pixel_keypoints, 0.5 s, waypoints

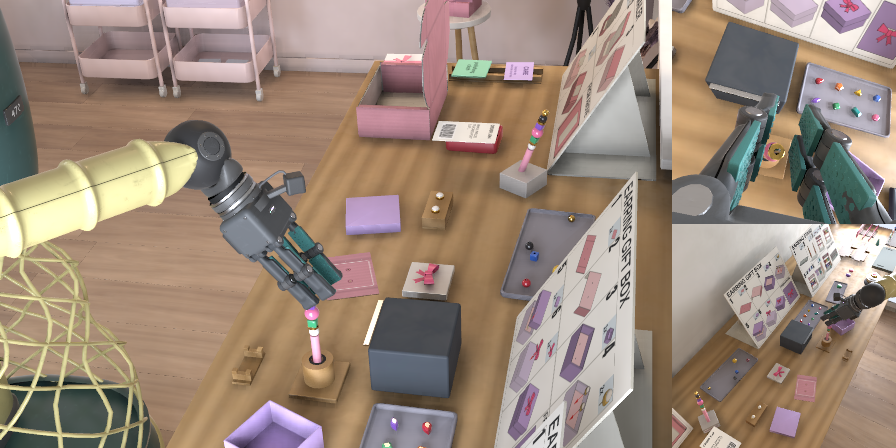R -26 78 1307, 65 71 27, -26 54 -80, 23. Camera 945, -8 -84 -54

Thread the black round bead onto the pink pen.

R437432498502519497491548494
